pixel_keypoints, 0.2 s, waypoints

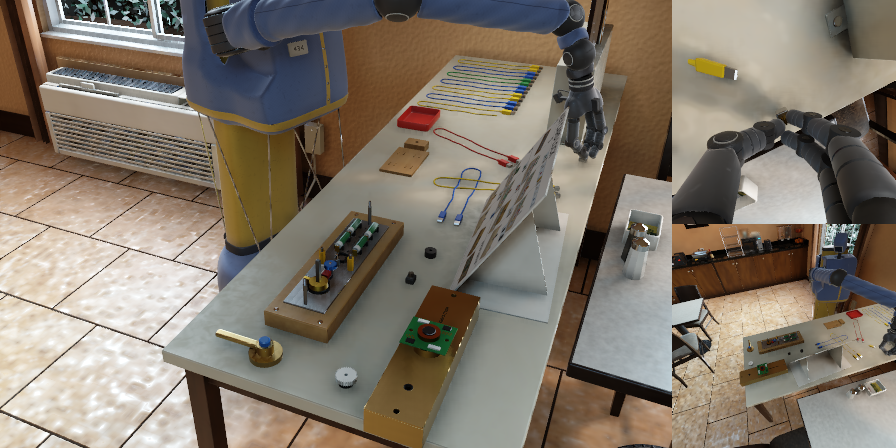R 662 -194 1783, 24 85 47, 82 -44 38, 0, tips 0 -10 176, 15 12 179, -15 6 177. Base. Camera 816, -1 -85 -52

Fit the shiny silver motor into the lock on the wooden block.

R745323497t500503499i500495498m500500500 B500500500
